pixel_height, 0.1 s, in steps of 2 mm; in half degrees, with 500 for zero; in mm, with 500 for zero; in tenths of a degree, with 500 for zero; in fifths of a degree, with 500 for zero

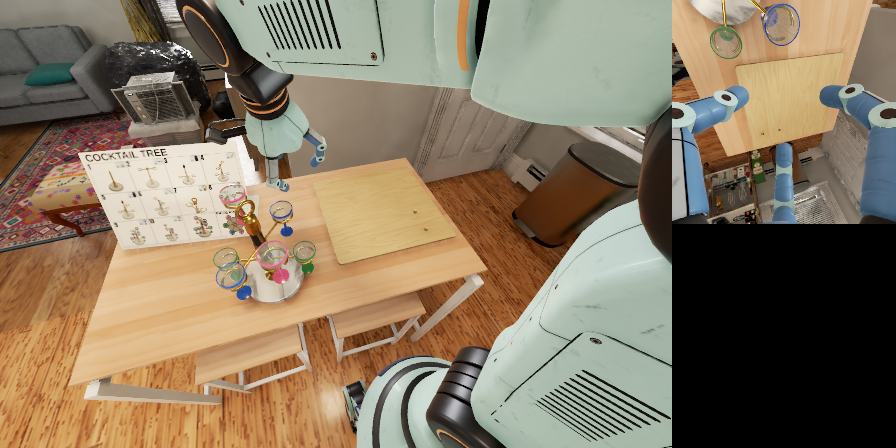R -86 296 373, 4 95 31, 27 -31 91, 70, tips 0 -43 146, 38 22 146, -37 22 146. Base. Head -16 52. Camera 1550, 0 79 62, 100 0 0

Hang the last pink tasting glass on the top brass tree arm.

R313170625500498498501t500500500i500500500m500500500 B500500500
